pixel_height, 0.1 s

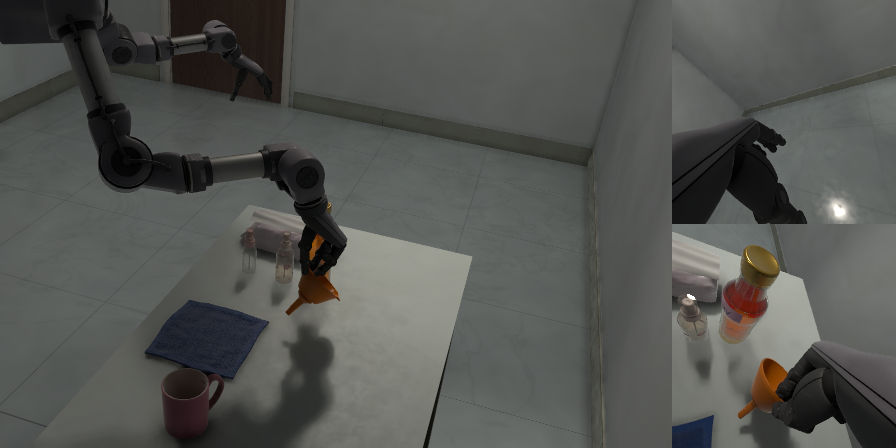R 20 803 1193, -25 93 -28, 85 35 40, 0, tips 15 37 124, 21 49 125, 5 52 124, -12 42 56, -28 39 51. L -198 791 2120, 0 100 0, -92 0 -39, 96, tips 15 12 123, 26 -105 124, 5 -106 125, -16 -106 122, -40 -102 103. Base. Camera 953, 4 50 86, 100 -9 0

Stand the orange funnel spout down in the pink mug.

R302270159496516493501t502514495i499492497m500495497r500500500l500500500 L250096162500500500500 B500500500
